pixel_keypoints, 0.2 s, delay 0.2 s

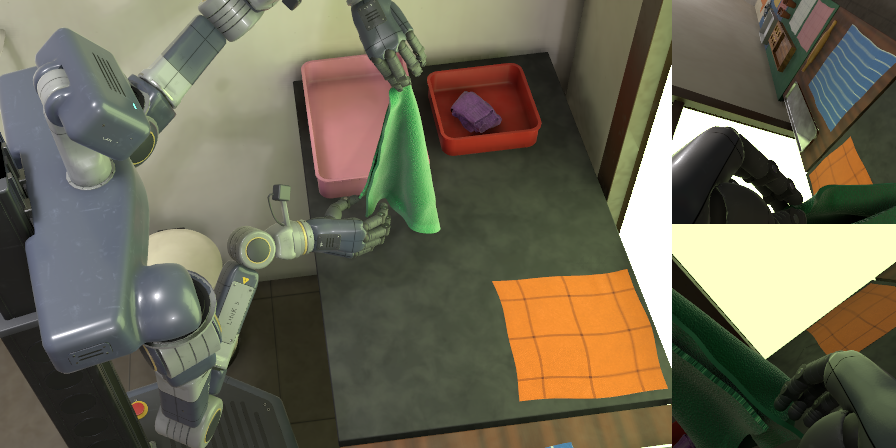R 56 -33 1654, 46 -48 75, 88 35 -33, 40, tips 15 19 124, 21 74 125, 4 74 125, -13 75 121, -28 77 109. L 100 -229 1466, 46 58 67, -17 -69 71, 0, tips 18 -38 125, 22 -54 127, 7 -50 126, -13 -47 122, -28 -49 110. Base. Camera 1429, -5 -62 -78

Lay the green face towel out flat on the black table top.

R499521500515463500547482499t500500500i500500500m500500500r500500500l500500500 L529201500561277500564288500t501465483i497523489m498510494r500500500l500500500 B500500500
